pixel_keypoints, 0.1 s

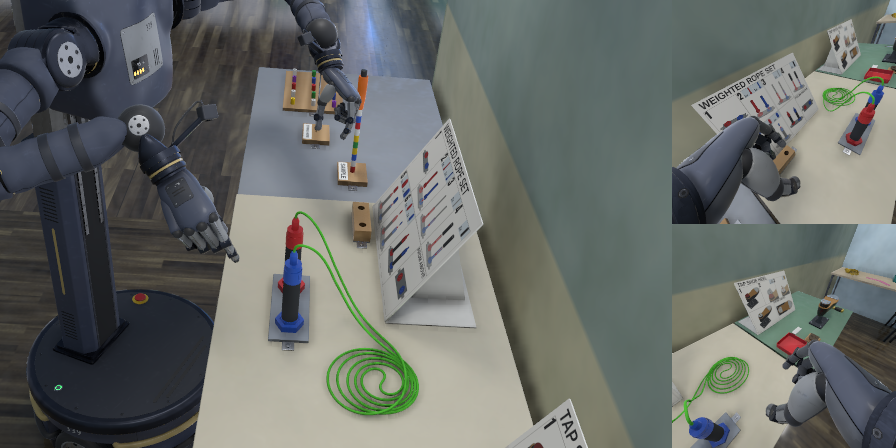R -176 28 1171, 39 63 67, 35 57 -74, 39, tips 15 9 125, 15 84 126, 6 44 75, -10 40 66, -22 39 60. L -10 -214 1642, -31 94 17, -86 -35 37, 32, tips 14 -14 124, 15 -79 126, 6 -43 74, -10 -40 66, -22 -39 60. Base. Camera 1024, 9 -81 -58

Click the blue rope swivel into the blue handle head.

done
